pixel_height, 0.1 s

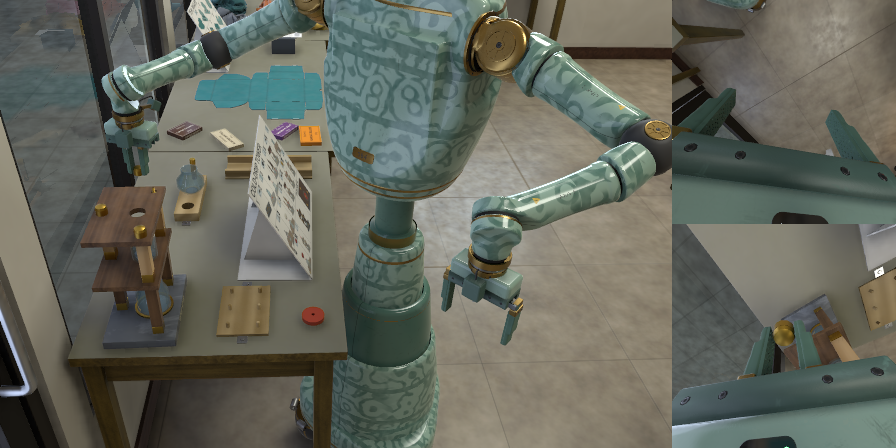R -453 767 1296, 0 100 0, 97 0 -24, 25. L 266 762 795, 0 100 0, 74 0 -67, 110. Base. Camera 1051, 2 58 82, 100 -3 0

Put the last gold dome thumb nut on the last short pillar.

R138160312500470500475 L475319290 B500500500
